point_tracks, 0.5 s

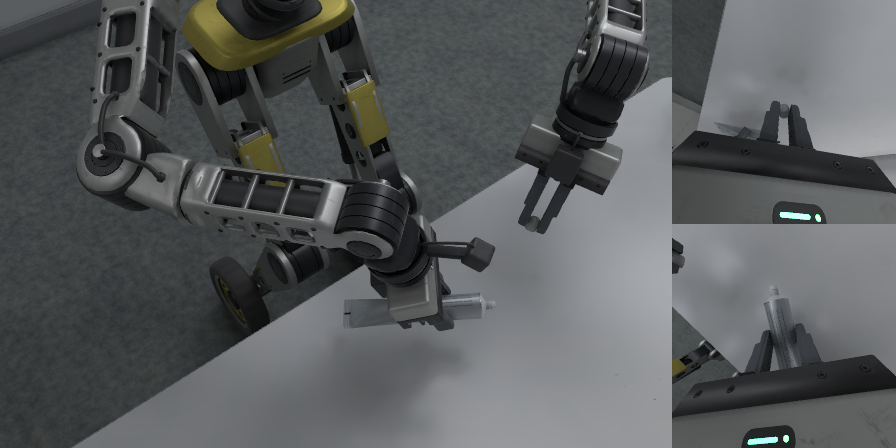R 126 99 811, 44 49 75, 0 84 -54, 32. L 254 -7 864, -26 81 53, 88 42 -22, 14. Camera 785, 0 -61 -79
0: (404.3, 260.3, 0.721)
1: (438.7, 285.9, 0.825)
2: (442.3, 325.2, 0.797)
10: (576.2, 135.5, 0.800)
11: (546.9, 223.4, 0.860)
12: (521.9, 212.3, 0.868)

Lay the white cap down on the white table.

0: (417.0, 289.5, 0.754)
1: (442.2, 317.8, 0.859)
2: (439.3, 353.9, 0.832)
10: (548.8, 172.2, 0.857)
11: (538.4, 248.0, 0.926)
12: (524.1, 243.4, 0.934)
